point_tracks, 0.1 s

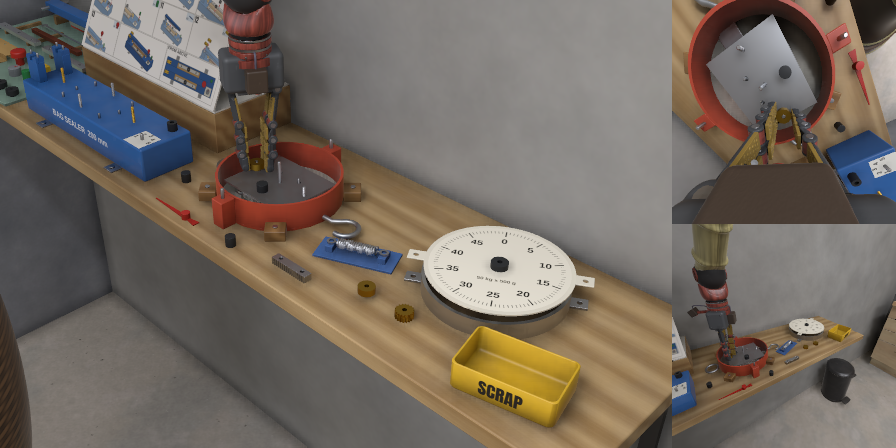R -128 -108 1392, 0 84 54, -96 15 -24, 22. Camera 723, 0 -84 -55
0: (251.3, 85.5, 1.327)
1: (268.0, 153.5, 1.397)
2: (241.8, 157.0, 1.387)

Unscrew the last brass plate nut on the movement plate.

0: (251.9, 85.3, 1.327)
1: (264.4, 151.0, 1.404)
2: (246.3, 159.0, 1.381)
